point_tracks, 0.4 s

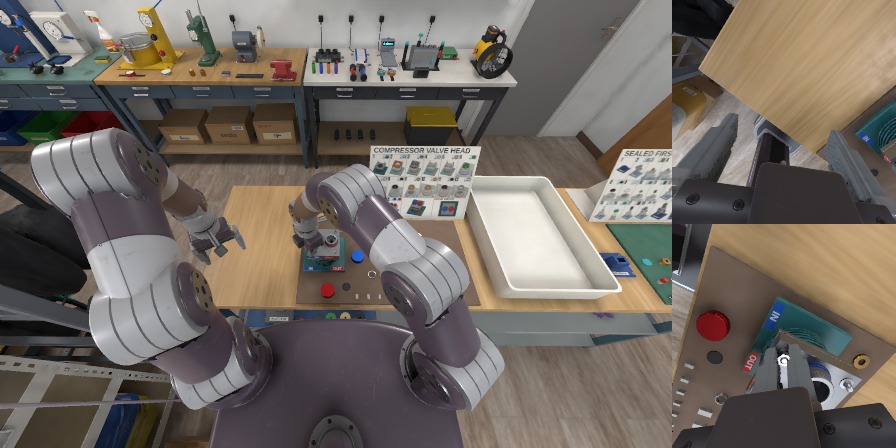R -85 88 830, 0 58 82, -62 -64 45, 12. L -330 82 729, 0 56 83, 87 -40 28, 94. Base. Head 0 55. Camera 861, 0 -57 -82
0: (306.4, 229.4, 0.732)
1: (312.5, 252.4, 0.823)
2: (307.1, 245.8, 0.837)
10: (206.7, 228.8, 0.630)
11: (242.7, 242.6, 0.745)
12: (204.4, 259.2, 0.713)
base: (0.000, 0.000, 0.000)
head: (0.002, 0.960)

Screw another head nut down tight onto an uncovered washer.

0: (306.1, 229.2, 0.732)
1: (308.7, 252.7, 0.822)
2: (310.9, 245.5, 0.838)
10: (206.8, 228.7, 0.630)
11: (242.8, 242.5, 0.745)
12: (204.5, 259.2, 0.713)
head: (0.000, 0.960)
